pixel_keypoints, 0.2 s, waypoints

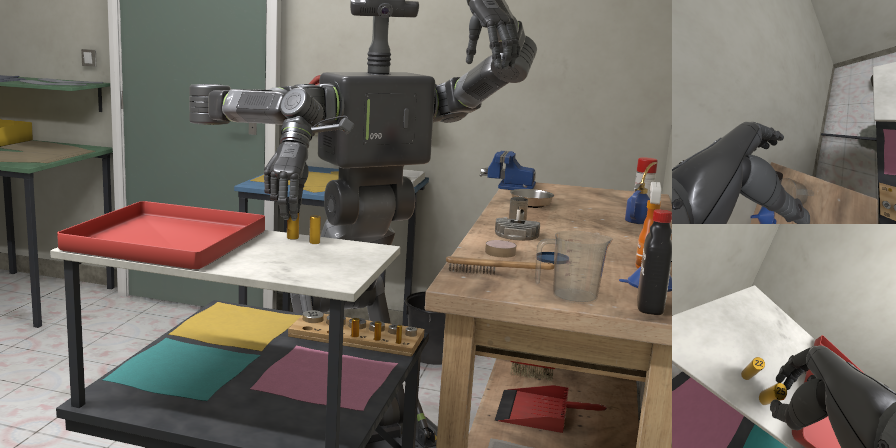R -88 -26 1652, -3 97 24, -24 23 -94, 23, tips 15 27 124, 24 66 125, 6 64 126, -10 40 66, -21 39 60. L 323 -355 1771, -3 97 25, -41 -24 88, 96, tips 15 12 123, 21 -106 124, 4 -106 125, -13 -107 122, -28 -104 102. Base. Camera 767, 3 -97 -25

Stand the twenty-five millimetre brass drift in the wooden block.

R457392500459476498454482502t500503500i500495500m500497499r500500500l500500500 L651170500 B500500500
